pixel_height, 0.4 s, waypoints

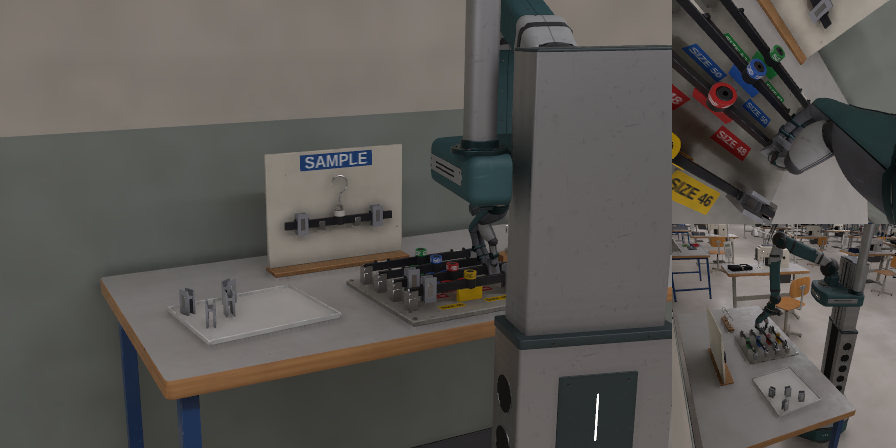R 348 523 1827, 23 97 -10, -36 18 92, 15, tips 16 31 124, 22 61 125, 4 62 125. Base. Camera 593, 0 23 97, 100 1 0

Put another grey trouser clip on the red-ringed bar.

R489259070500500500508t500495500i500505500m500505500 B500500500
